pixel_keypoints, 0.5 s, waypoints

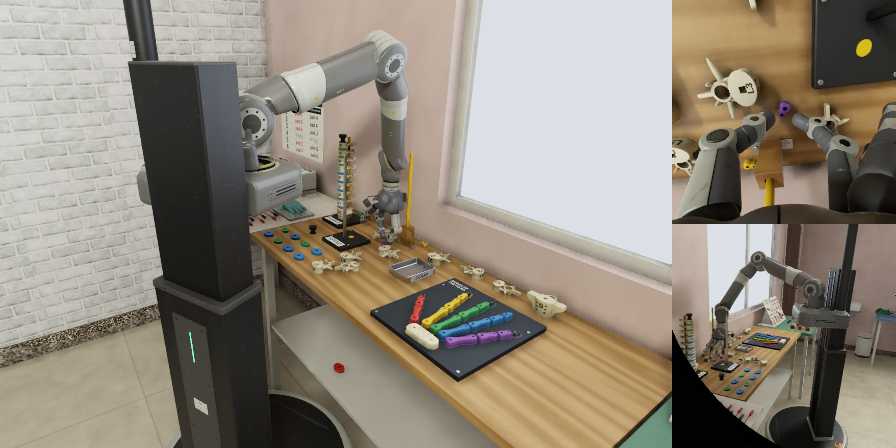R 179 40 1523, -3 91 41, -42 -38 82, 23, tips 0 -24 176, 30 124 157, 0 22 179, -30 125 157. Base. Camera 644, 0 -93 -37

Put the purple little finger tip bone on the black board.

R552473503553525500545516506t500500500i500501500m500500500r500500500 B500500500
